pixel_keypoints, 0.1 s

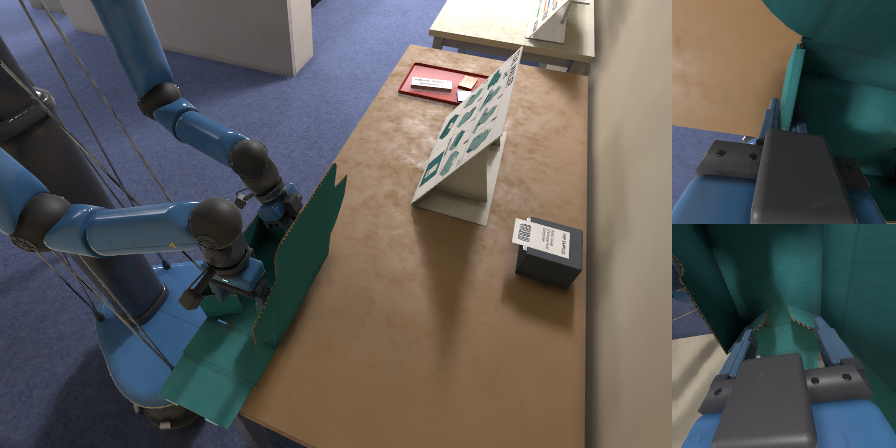R -173 145 747, 1 65 76, 93 28 -25, 83. L -81 29 916, 42 72 56, -38 70 -61, 15. Base. Camera 1547, 0 -66 -75

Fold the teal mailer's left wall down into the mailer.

R396561507385602507434629506 L441465514463528517469515512 B500500500
